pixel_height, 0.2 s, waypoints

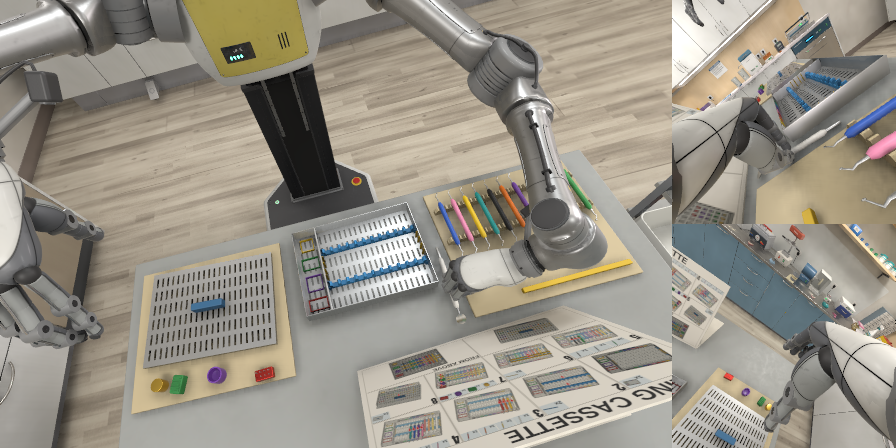R -329 326 136, 0 100 0, 21 0 -98, 104, tips 9 -10 133, 25 112 135, 7 113 135, -11 113 131. L 139 702 230, -27 96 -4, 95 27 15, 0, tips 17 -42 134, 18 -58 135, 7 -48 73, -11 -44 65. Base. Camera 721, -13 87 48, 99 15 0

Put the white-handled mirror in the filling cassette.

R091277395 L451290018500500499500t500499500i500501499m500500501r500499500 B500500500
